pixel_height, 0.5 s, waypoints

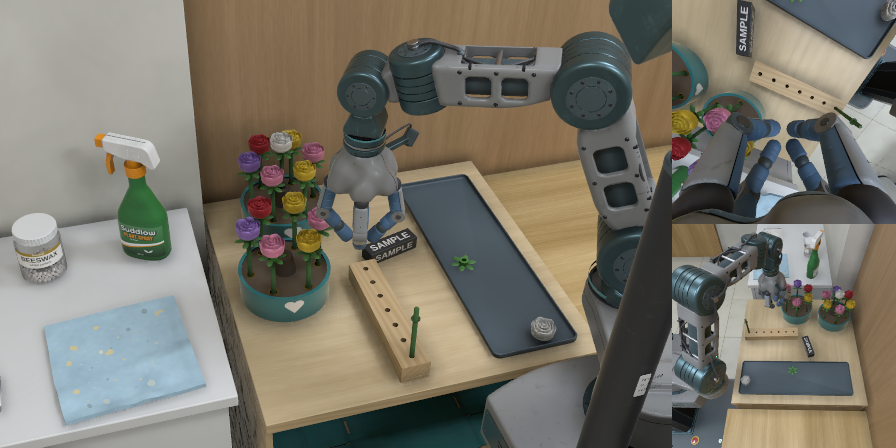R 53 867 1044, 0 100 1, -5 1 -100, 18, tips 0 -20 157, 18 0 156, 0 17 156, -19 0 156. Base. Camera 1059, 1 63 78, 100 -2 0

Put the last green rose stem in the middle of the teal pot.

R404275180499539500496t500502500i496500499m500497500r504500499 B500500499
